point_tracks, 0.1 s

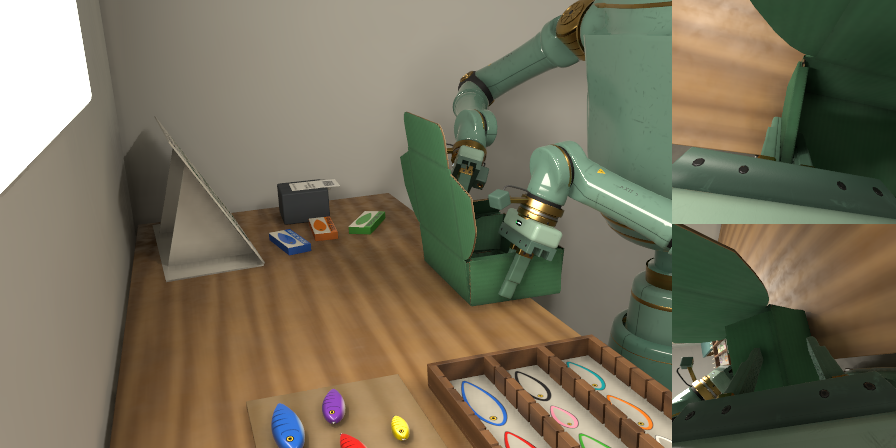R 226 -22 1369, -29 84 -46, -8 46 88, 62. L 273 103 1152, -36 91 19, -18 -26 95, 10. Base. Camera 466, -7 -96 -28
0: (465.6, 161.8, 1.424)
1: (457.7, 201.1, 1.332)
2: (448.2, 221.7, 1.405)
10: (534.4, 218.8, 1.130)
11: (500.2, 283.7, 1.166)
12: (507.6, 290.1, 1.138)
base: (0.000, 0.000, 0.000)

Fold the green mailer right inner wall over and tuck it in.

0: (470.8, 164.9, 1.392)
1: (462.3, 210.1, 1.309)
2: (452.1, 226.4, 1.382)
10: (534.7, 222.3, 1.131)
11: (499.9, 286.6, 1.168)
12: (506.9, 293.0, 1.141)
